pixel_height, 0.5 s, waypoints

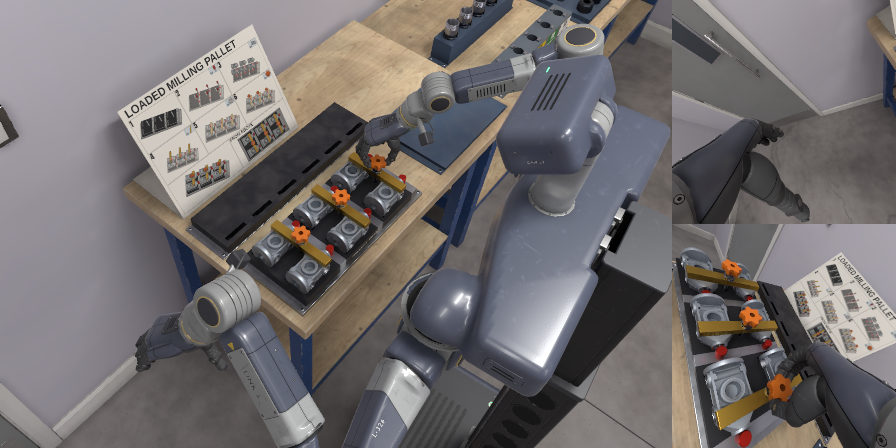R 137 1111 998, 1 100 0, -100 1 0, 29, tips 16 24 124, 24 68 125, 6 68 125, -10 41 57, -22 41 51. L -211 944 413, 7 99 -13, 97 -10 -24, 96, tips 15 12 123, 21 -106 124, 4 -106 125, -13 -107 122, -28 -104 102. Base. Camera 1215, 3 81 59, 100 -3 0

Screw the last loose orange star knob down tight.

R377160103500580500485t502520494i498491498m500489496r500502499l501500500 L186356272 B500500500
